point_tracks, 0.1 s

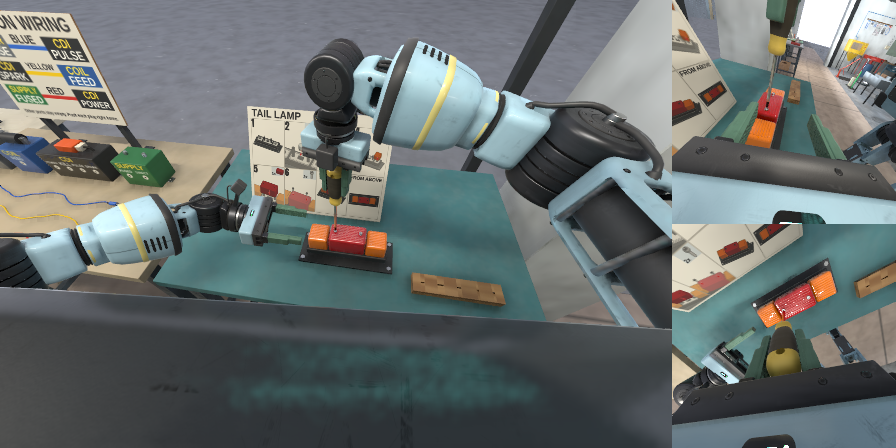R -1 -77 495, 0 61 79, 91 33 -25, 32. L -86 5 565, 99 15 8, -7 79 -61, 70. Base. Head 4 52. Camera 597, 0 -62 -79
0: (334.6, 132.6, 0.400)
1: (323.3, 182.0, 0.501)
2: (346.1, 189.2, 0.488)
10: (246.4, 217.6, 0.555)
11: (295.1, 241.2, 0.537)
12: (301.2, 210.8, 0.592)
base: (0.000, 0.000, 0.000)
head: (0.063, 0.907)

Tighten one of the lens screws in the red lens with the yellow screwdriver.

0: (335.5, 133.0, 0.401)
1: (324.6, 186.4, 0.495)
2: (345.5, 185.2, 0.497)
10: (246.6, 218.0, 0.556)
11: (295.2, 241.5, 0.538)
12: (301.3, 211.2, 0.593)
